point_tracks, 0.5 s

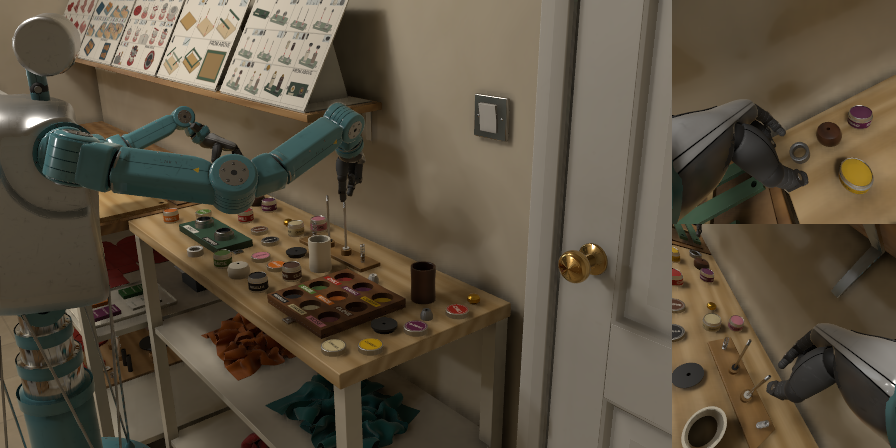R 26 -72 1645, -9 92 39, 40 -33 86, 14, tips 15 26 125, 15 67 125, 6 44 75. L -321 -155 2155, 25 97 0, -83 21 -51, 42, tips 15 -7 124, 15 -86 125, 6 -43 74. Base. Camera 656, -4 -94 -34
0: (351.2, 143.1, 1.598)
1: (343.1, 194.3, 1.631)
2: (348.7, 190.1, 1.660)
3: (0.015, 0.026, 0.125)
4: (0.015, 0.067, 0.125)
5: (0.006, 0.044, 0.075)
10: (221.1, 134.9, 2.156)
11: (221.5, 174.4, 2.139)
12: (239.9, 170.9, 2.171)
13: (0.015, -0.007, 0.124)
14: (0.015, -0.086, 0.125)
15: (0.006, -0.043, 0.074)
base: (0.000, 0.000, 0.000)

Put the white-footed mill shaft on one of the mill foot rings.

0: (349.8, 157.9, 1.613)
1: (342.4, 207.8, 1.649)
2: (346.8, 204.4, 1.672)
3: (0.015, 0.033, 0.124)
4: (0.015, 0.062, 0.125)
5: (0.006, 0.044, 0.074)
10: (221.0, 134.9, 2.156)
11: (221.5, 174.5, 2.139)
12: (239.8, 170.9, 2.171)
15: (0.006, -0.043, 0.075)
